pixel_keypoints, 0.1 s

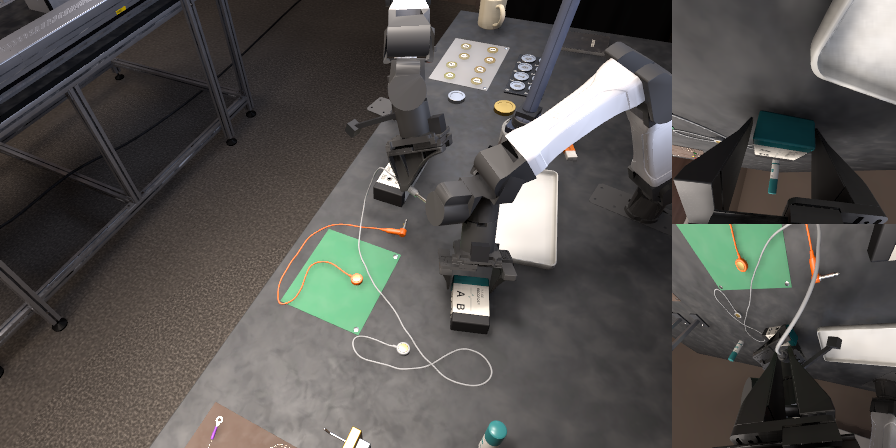R 125 -73 867, 26 91 32, 48 -41 78, 12. L 251 115 893, -1 95 31, 98 7 -16, 75. Camera 792, -8 -64 -76

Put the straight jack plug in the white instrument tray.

R552344500565443505569436496 L639499502659593502608586503
